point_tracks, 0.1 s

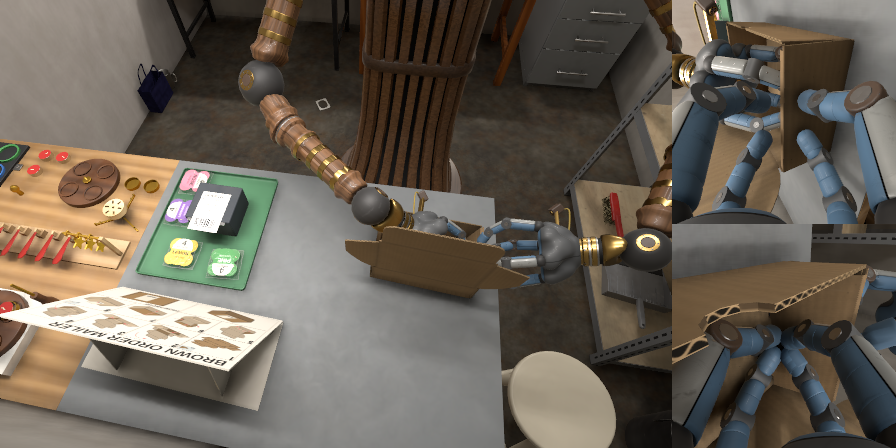R 298 88 899, 80 45 40, 23 39 -89, 8, tips 0 -16 179, 12 -3 175, -2 11 175, -17 0 179. L 345 69 846, -85 7 52, 50 -22 84, 45, tips 0 33 179, 32 1 178, 0 -32 179, -33 1 179. Base. Camera 862, -4 -50 -86
0: (423.1, 238.0, 0.851)
1: (454.8, 256.7, 0.911)
2: (460.8, 262.1, 0.887)
3: (0.000, -0.016, 0.179)
4: (0.012, -0.003, 0.175)
5: (-0.002, 0.011, 0.175)
6: (-0.017, 0.000, 0.179)
10: (545.8, 251.6, 0.784)
11: (487.8, 249.2, 0.874)
12: (483.4, 257.4, 0.819)
13: (0.000, 0.033, 0.179)
14: (0.032, 0.001, 0.178)
15: (0.000, -0.032, 0.179)
16: (-0.033, 0.001, 0.179)
base: (0.000, 0.000, 0.000)

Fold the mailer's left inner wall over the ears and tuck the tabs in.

0: (428.9, 239.7, 0.853)
1: (458.9, 257.0, 0.919)
2: (467.4, 264.7, 0.885)
4: (0.020, 0.002, 0.181)
5: (0.000, 0.021, 0.181)
10: (540.2, 251.1, 0.788)
11: (482.6, 248.4, 0.875)
12: (478.4, 256.3, 0.823)
13: (0.000, 0.030, 0.178)
15: (-0.001, -0.032, 0.179)
16: (-0.029, -0.002, 0.177)
